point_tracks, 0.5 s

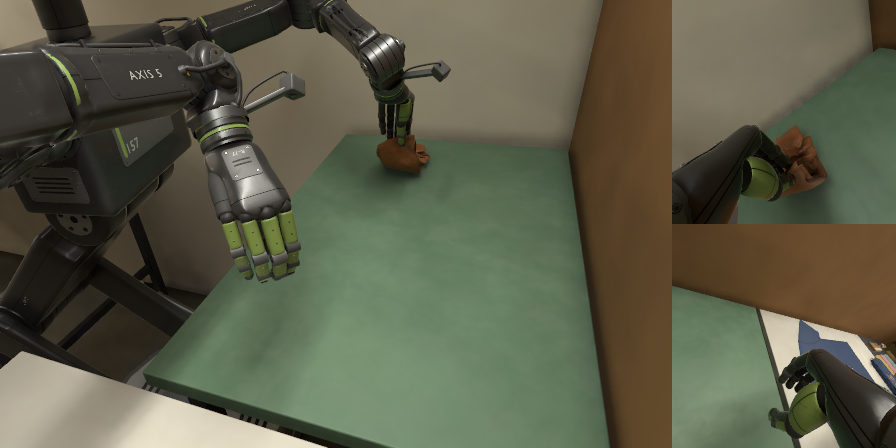R -72 38 537, 10 85 51, 47 42 -78, 36, tips 15 21 124, 21 72 125, 4 72 125, -13 73 121, -28 75 109. L 144 -187 967, 9 82 57, -32 57 -76, 0, tips 15 -36 125, 21 -51 126, 2 -50 125, -13 -47 122, -28 -49 110. Base. Camera 1271, -7 -83 -55
0: (256.8, 162.6, 0.475)
1: (267.3, 244.0, 0.559)
2: (284.2, 266.1, 0.515)
3: (0.015, 0.021, 0.124)
4: (0.021, 0.072, 0.125)
5: (0.004, 0.072, 0.125)
6: (-0.013, 0.073, 0.121)
7: (-0.028, 0.075, 0.109)
10: (401.5, 81.2, 0.898)
11: (400.8, 138.4, 0.959)
12: (402.6, 134.6, 0.974)
13: (0.015, -0.036, 0.125)
14: (0.021, -0.051, 0.126)
15: (0.002, -0.050, 0.125)
16: (-0.013, -0.047, 0.122)
17: (-0.028, -0.049, 0.110)
base: (0.000, 0.000, 0.000)

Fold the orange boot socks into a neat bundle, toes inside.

0: (256.6, 162.5, 0.475)
1: (267.1, 243.9, 0.559)
2: (284.1, 265.9, 0.515)
5: (0.004, 0.072, 0.126)
7: (-0.028, 0.075, 0.110)
10: (408.1, 67.4, 0.952)
11: (407.0, 122.5, 1.012)
12: (408.6, 119.1, 1.028)
13: (0.020, -0.078, 0.102)
14: (0.018, -0.027, 0.113)
15: (0.005, -0.040, 0.119)
